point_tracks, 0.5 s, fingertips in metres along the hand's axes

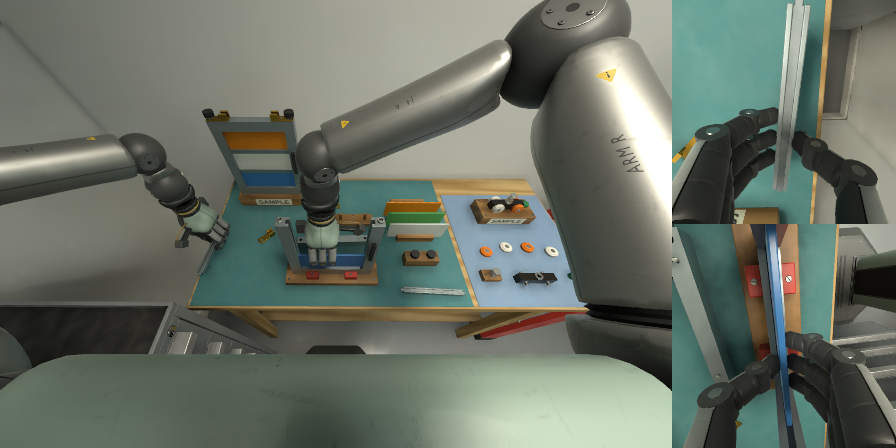R -31 83 589, 0 66 75, 0 75 -66, 2, tips 0 -11 145, 23 8 147, 0 9 146, -23 8 147. L -367 46 680, 1 58 82, -99 -9 7, 10, tips 0 15 144, 23 -12 146, 0 -13 146, -23 -13 146. Base. Head 0 55. Camera 647, 0 -57 -82
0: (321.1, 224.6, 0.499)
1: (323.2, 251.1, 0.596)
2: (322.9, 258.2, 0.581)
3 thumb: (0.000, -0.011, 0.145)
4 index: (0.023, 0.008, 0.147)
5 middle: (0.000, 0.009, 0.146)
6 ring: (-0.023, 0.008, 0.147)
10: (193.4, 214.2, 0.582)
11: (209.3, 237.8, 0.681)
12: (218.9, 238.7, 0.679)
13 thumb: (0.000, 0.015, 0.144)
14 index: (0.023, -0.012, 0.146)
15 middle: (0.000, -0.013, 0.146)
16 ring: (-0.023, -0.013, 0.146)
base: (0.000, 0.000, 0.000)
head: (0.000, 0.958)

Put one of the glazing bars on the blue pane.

0: (320.2, 223.6, 0.495)
1: (322.4, 248.7, 0.596)
2: (321.9, 259.3, 0.574)
3 thumb: (0.000, -0.018, 0.145)
4 index: (0.023, 0.016, 0.147)
5 middle: (0.000, 0.015, 0.146)
6 ring: (-0.023, 0.016, 0.147)
10: (193.8, 184.3, 0.472)
11: (216.1, 216.7, 0.572)
12: (221.9, 219.5, 0.567)
13 thumb: (0.000, -0.008, 0.132)
14 index: (0.023, 0.001, 0.141)
15 middle: (0.000, -0.002, 0.142)
16 ring: (-0.023, -0.002, 0.141)
